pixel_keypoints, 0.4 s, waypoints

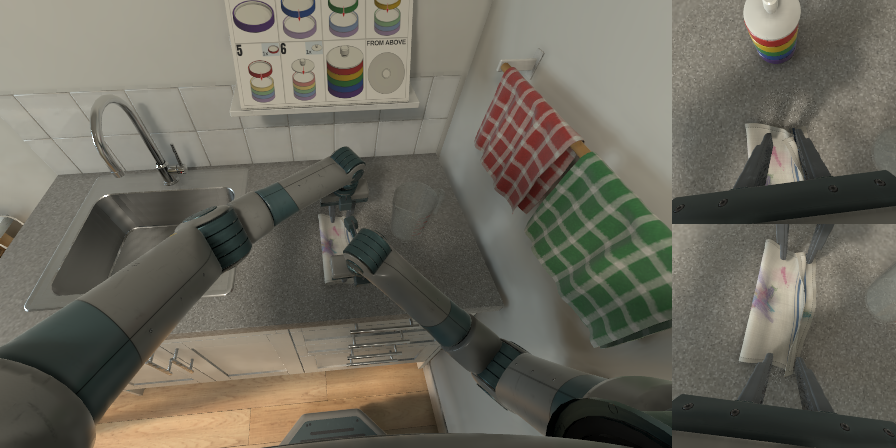R 46 140 806, -5 34 94, 99 -11 9, 39. L 14 -22 930, -4 44 90, 99 -12 10, 40. Base. Head -5 52. Camera 1661, 0 -61 -79

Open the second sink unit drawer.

R522560454504573463530568464 L505445468514475473491480472 B500500500
